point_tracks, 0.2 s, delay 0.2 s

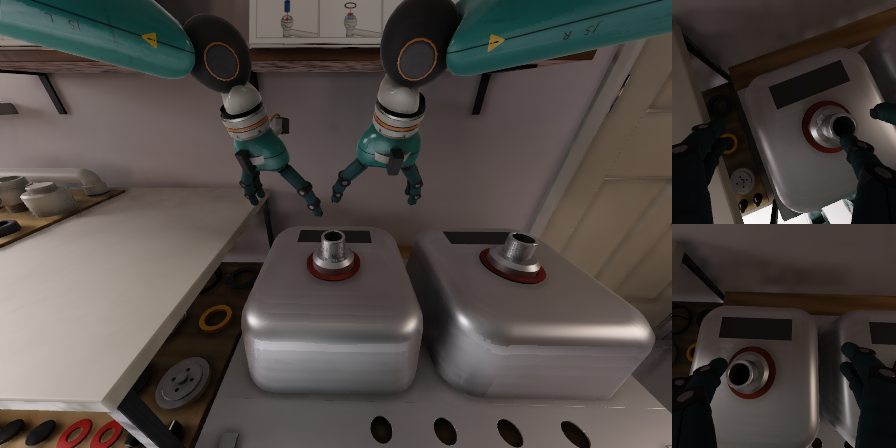R 72 -54 418, -3 51 86, 100 -4 6, 125, tips 0 -72 145, 12 70 147, -12 70 146. L -100 -43 433, 15 63 76, 90 23 -37, 124, tips 0 71 145, 12 -70 146, -12 -70 147. Base. Head 0 30. Camera 269, 0 -87 -50
0: (389.1, 141.0, 0.315)
1: (335.1, 195.2, 0.414)
2: (411.7, 192.8, 0.422)
3: (0.000, -0.072, 0.145)
4: (0.012, 0.070, 0.147)
5: (-0.012, 0.070, 0.146)
10: (258.0, 145.5, 0.342)
11: (316.0, 208.6, 0.407)
12: (254.8, 194.3, 0.460)
13: (0.000, 0.071, 0.145)
14: (0.012, -0.070, 0.146)
15: (-0.012, -0.070, 0.147)
base: (0.000, 0.000, 0.000)
head: (0.000, 0.522)

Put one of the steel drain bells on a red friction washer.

0: (388.7, 140.9, 0.315)
1: (334.8, 195.2, 0.414)
2: (411.3, 192.7, 0.422)
3: (0.000, -0.071, 0.145)
10: (257.6, 145.6, 0.342)
11: (315.6, 208.6, 0.407)
12: (254.6, 194.4, 0.460)
base: (0.001, 0.046, 0.000)
